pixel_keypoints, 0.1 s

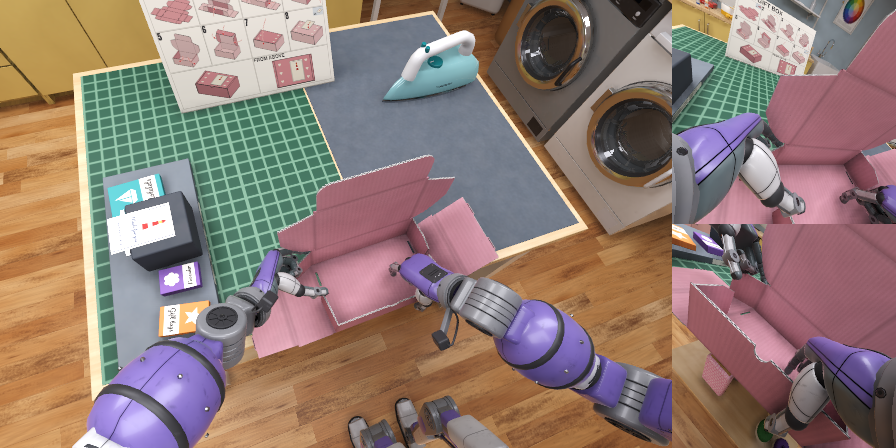R 145 134 729, -7 42 90, -56 -77 31, 45, tips 15 6 124, 15 88 125, 6 44 73, -10 41 65. L -44 88 666, 76 9 64, 38 73 -56, 54, tips 15 0 124, 15 -94 125, 6 -44 74, -10 -40 66. Base. Camera 719, 6 -44 -90

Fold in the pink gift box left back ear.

R584570509577614508560580506t500501500i501499500m500500499r500500500 L433561514495581519481539513t500500500i501503501m500500500r500500500 B500500500
